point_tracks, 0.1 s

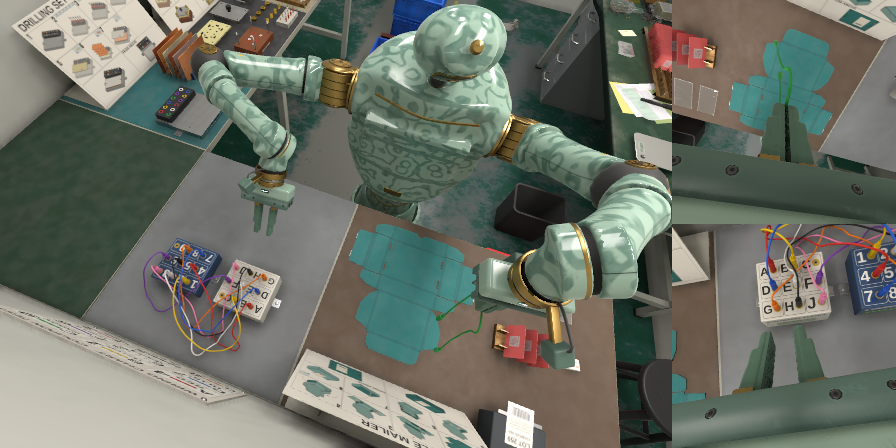R -176 11 751, -22 88 43, -96 -27 7, 21. L 242 130 499, -6 45 89, -97 -25 6, 2. Base. Camera 875, 6 -45 -89
0: (268.8, 181.4, 0.699)
1: (270.5, 229.7, 0.749)
2: (254.8, 225.1, 0.752)
10: (530.4, 282.9, 0.392)
11: (477.5, 301.8, 0.500)
12: (490.9, 305.4, 0.498)
base: (0.000, 0.000, 0.000)

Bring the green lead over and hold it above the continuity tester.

0: (268.7, 181.4, 0.699)
1: (270.5, 229.7, 0.749)
2: (254.8, 225.1, 0.752)
10: (491.1, 252.4, 0.409)
11: (448.8, 276.1, 0.517)
12: (460.2, 281.2, 0.514)
